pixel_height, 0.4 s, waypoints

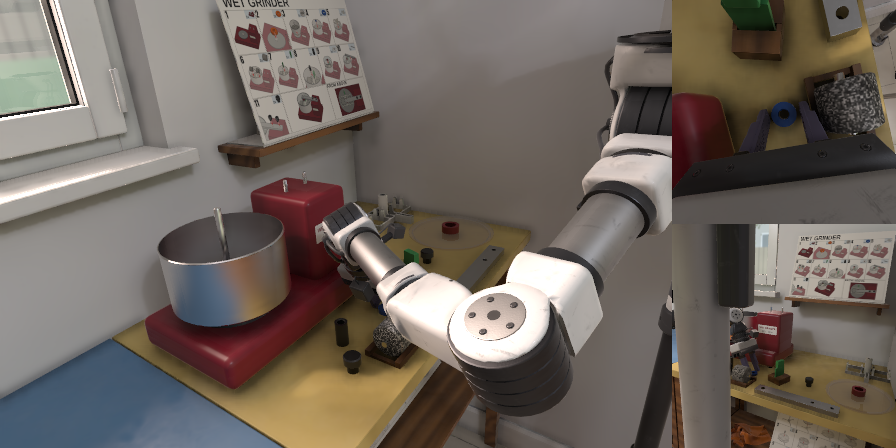R 57 483 741, 28 90 34, 77 0 -64, 42. Base. Camera 498, -3 38 92, 100 8 0

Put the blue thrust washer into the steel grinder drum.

R385304016500500500479 B500500500
